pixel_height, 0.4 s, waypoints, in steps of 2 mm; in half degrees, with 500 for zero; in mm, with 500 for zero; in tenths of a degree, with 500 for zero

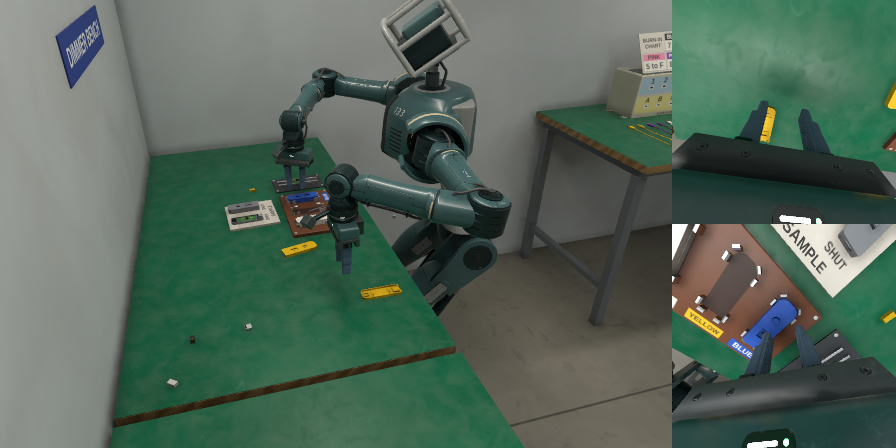R -144 697 1461, -1 100 0, -96 -1 29, 32. L 1 669 976, 0 100 0, -25 0 97, 44. Base. Camera 1560, -1 50 87, 100 2 0

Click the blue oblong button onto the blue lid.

R288162436499552500501 L342261445500500500500 B500500500
